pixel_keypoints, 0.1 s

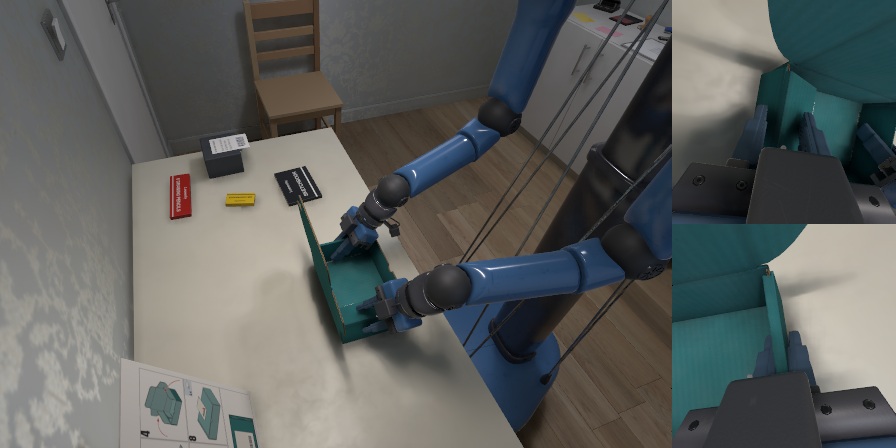R 0 73 1024, -58 67 46, -31 -71 63, 13. L 67 198 850, -56 40 72, -29 -91 29, 37. Base. Camera 825, 1 -68 -73

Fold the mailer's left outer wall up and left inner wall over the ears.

R528498506499547510497538502 L565609536524632517530659514 B500500500
